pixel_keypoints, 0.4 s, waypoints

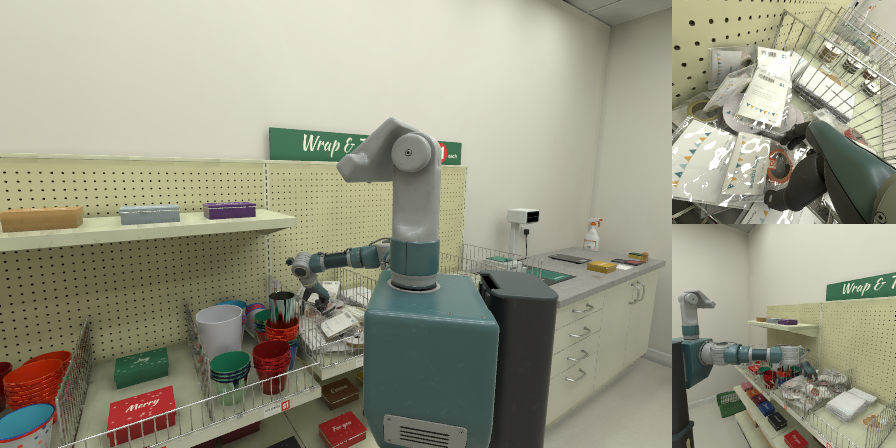R -94 331 1245, -24 96 17, 73 6 68, 69, tips 15 5 124, 24 89 125, 6 89 125, -10 40 66, -21 39 60. Camera 616, 0 -99 -14

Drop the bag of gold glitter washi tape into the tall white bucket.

R482584500466629503483626497t500505500i500495500m500495500r500500500l501500500
